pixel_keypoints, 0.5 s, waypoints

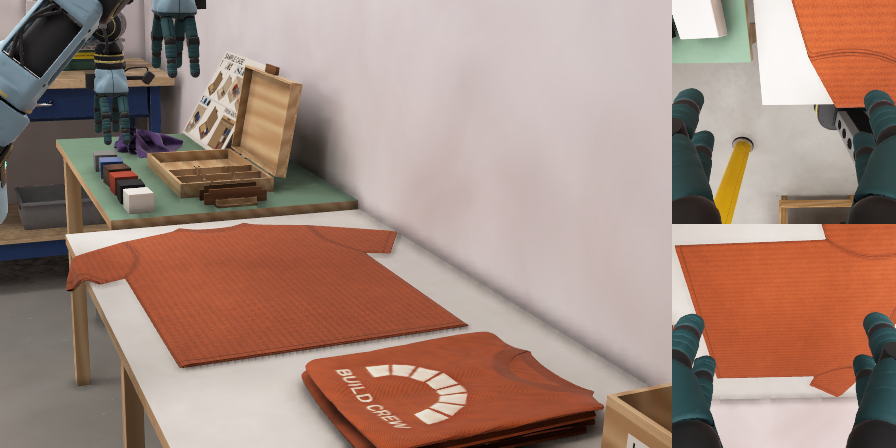R -270 -267 1556, -3 96 28, -37 -27 89, 112, tips 19 -66 131, 19 66 131, -19 66 131, -19 -66 131. L -467 -192 1936, -3 96 28, 37 27 -89, 112, tips 19 66 131, 19 -66 131, -19 -66 131, -19 66 131. Base. Camera 599, 3 -96 -28

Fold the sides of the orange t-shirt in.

R340154500350269500332256500 L276276500283372500273354500 B498502510
